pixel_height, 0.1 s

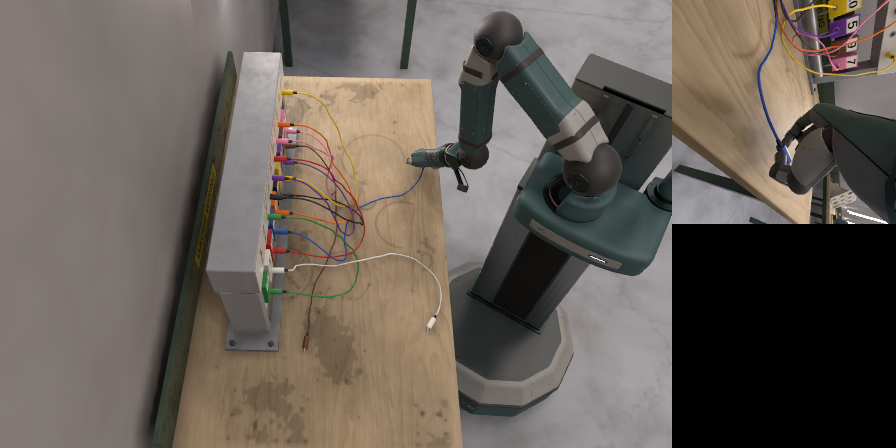R 257 1319 1059, 9 84 54, -99 0 16, 3, tips 18 33 107, 18 57 108, 7 45 63. Base. Camera 1340, 0 84 54, 100 0 0

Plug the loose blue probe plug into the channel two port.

R420169030502487494498t501510495i502490494m500500500 B500500500
